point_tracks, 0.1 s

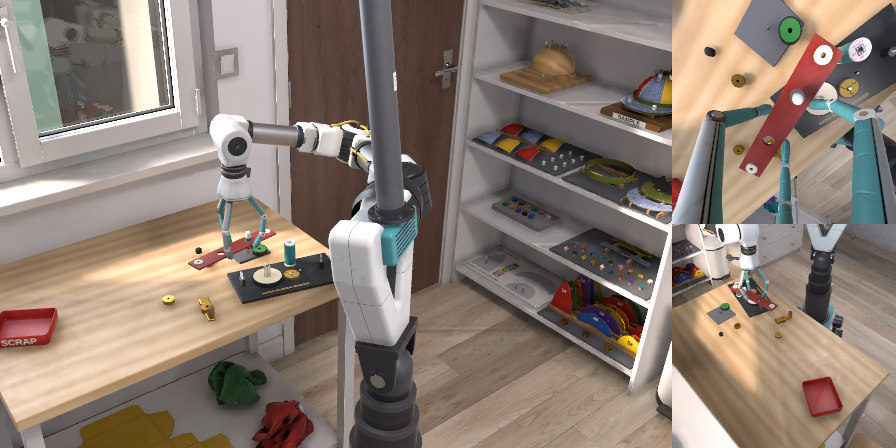R -253 54 1885, -4 86 51, 71 38 -59, 68, tips 0 -27 202, 39 26 200, -39 26 200. Base. Camera 1854, 1 -87 -49
0: (234.0, 203.0, 1.824)
1: (224.8, 237.4, 1.911)
2: (246.7, 251.1, 1.859)
3: (0.000, -0.027, 0.202)
4: (0.039, 0.026, 0.200)
5: (-0.039, 0.026, 0.200)
base: (0.000, 0.000, 0.000)

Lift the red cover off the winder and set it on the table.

0: (212.7, 211.6, 1.831)
1: (203.3, 247.3, 1.909)
2: (224.7, 257.3, 1.875)
3: (0.000, -0.020, 0.200)
4: (0.039, 0.022, 0.199)
5: (-0.039, 0.023, 0.199)
